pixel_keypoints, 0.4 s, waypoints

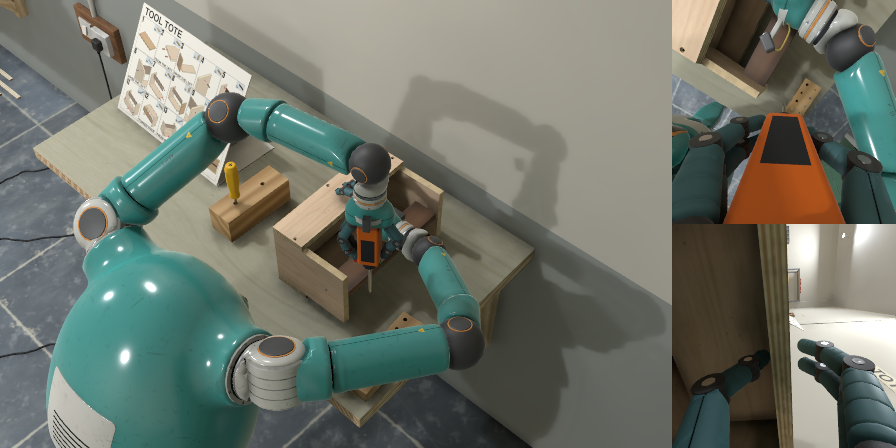R 20 -58 1943, -73 -51 45, -2 -65 -76, 29, tips 0 -24 146, 12 23 146, -12 23 146. L 65 51 1700, 3 65 76, 98 13 -15, 35, tips 0 26 144, 12 -26 146, -12 -26 146. Base. Camera 1605, -3 -65 -76

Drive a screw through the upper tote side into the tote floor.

R550501500508472501508447499t500499500i500500500m500500500 L543543513552605511533596513t500464483i500528490m500530488
